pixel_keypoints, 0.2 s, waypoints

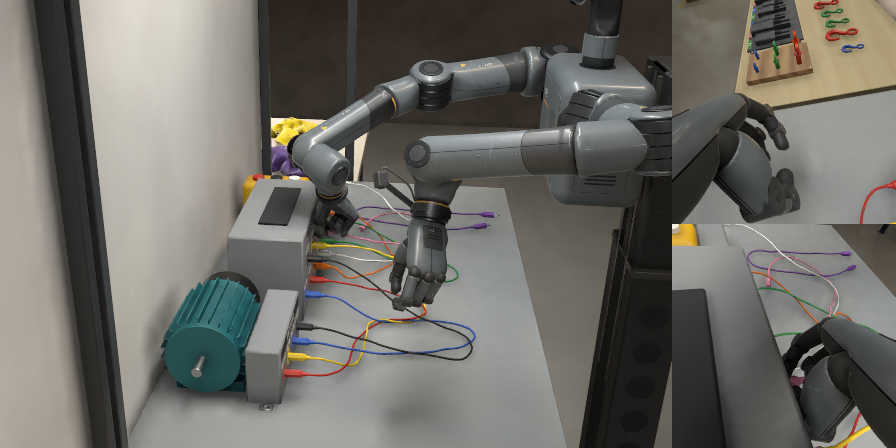R -29 26 1796, -39 80 46, 69 -7 72, 0, tips 9 40 104, 25 55 109, 6 45 63, -14 43 56. L 97 122 1327, -37 81 46, -19 -55 82, 10, tips 17 -28 108, 26 -65 109, 6 -44 75, -13 -41 67. Base. Camera 847, 1 -92 -40

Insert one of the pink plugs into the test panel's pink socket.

R508448504483518499491516502t511518489i498478483m500500500r500501499 L587524500554603502559622499t500500500i500500500m500500500r500500500 B500500500
